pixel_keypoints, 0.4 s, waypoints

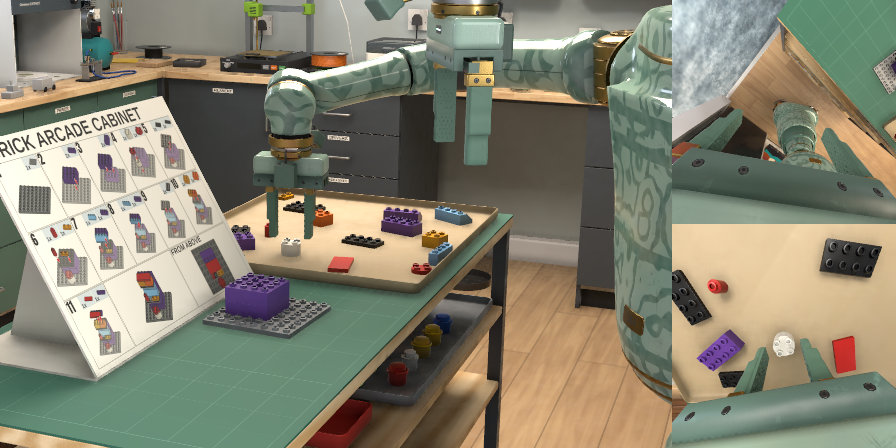R -71 9 1774, -1 97 25, 98 6 -20, 45. L 120 -81 1086, -1 97 25, -15 -25 96, 110. Base. Camera 499, 1 -97 -25

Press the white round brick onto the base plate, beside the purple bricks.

R455416503435524503474529503 L626187500 B500500500
